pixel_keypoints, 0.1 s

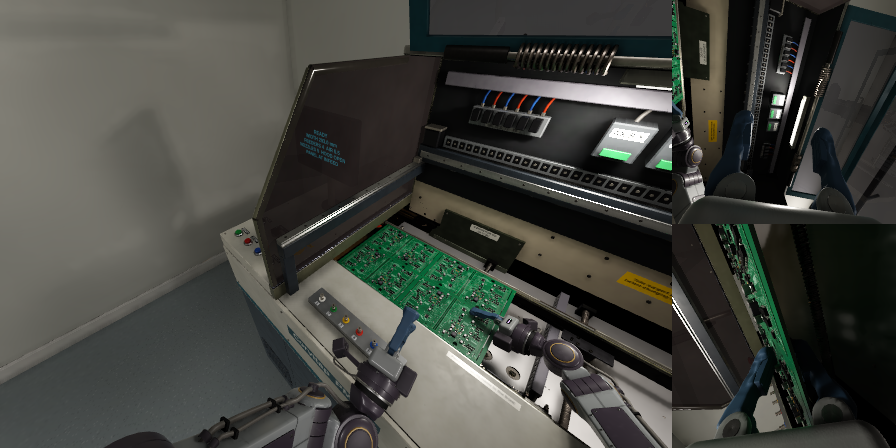R 380 253 660, -58 -20 79, 21 90 38, 16. L 123 169 415, 58 -71 40, -18 -59 -79, 59. Base. Head -5 38. Camera 699, 0 -78 -62

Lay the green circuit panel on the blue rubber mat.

R692675499638633505638641495 L535749500 B500500500
